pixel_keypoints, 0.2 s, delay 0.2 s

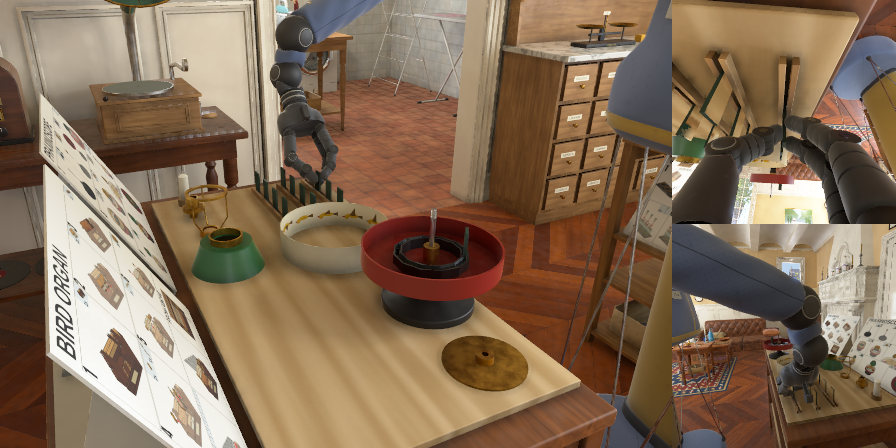R -44 -112 1281, 29 92 -26, 90 -17 40, 0, tips 0 -10 176, 15 10 177, -15 10 177. Camera 493, 0 -91 -42

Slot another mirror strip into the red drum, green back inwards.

R466330486t500528484i500477488m500478489
